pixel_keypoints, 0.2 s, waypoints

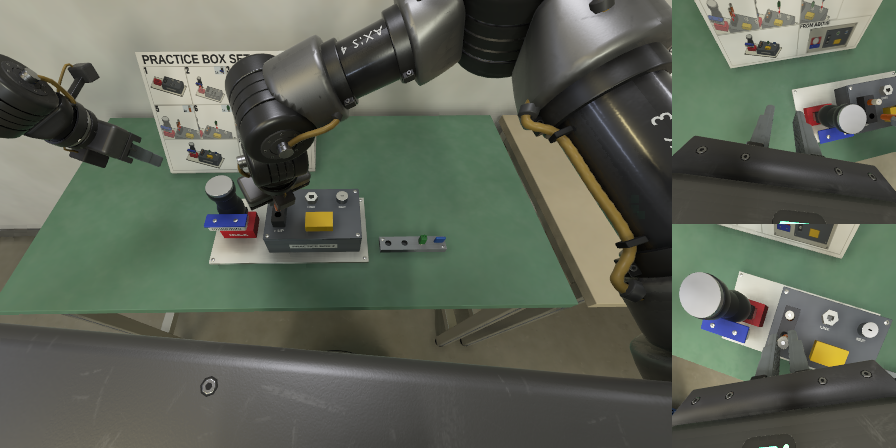R -122 -53 564, -21 18 96, 86 -44 27, 13. L -365 -129 541, 17 11 98, 93 32 -20, 27. Head 5 58. Camera 621, 0 -52 -85

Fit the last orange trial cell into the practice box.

R437437528432467526441461519 L246358499321404499302394499
